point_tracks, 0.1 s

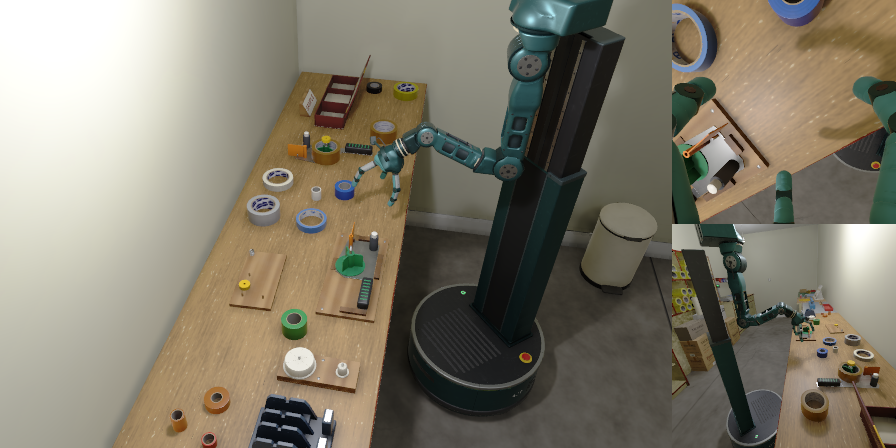R 131 -120 1924, -33 69 64, 93 14 33, 132, tips 0 -74 152, 65 37 152, -64 37 153. Base. Camera 1290, 1 -75 -66
0: (389.8, 157.4, 1.847)
1: (353.7, 182.0, 1.899)
2: (396.7, 189.6, 1.949)
3: (0.000, -0.074, 0.152)
4: (0.065, 0.037, 0.152)
5: (-0.064, 0.037, 0.153)
base: (0.000, 0.000, 0.000)

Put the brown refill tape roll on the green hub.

0: (390.3, 146.9, 1.893)
1: (354.8, 167.7, 1.959)
2: (397.7, 179.6, 1.991)
4: (0.066, 0.038, 0.153)
5: (-0.065, 0.038, 0.153)
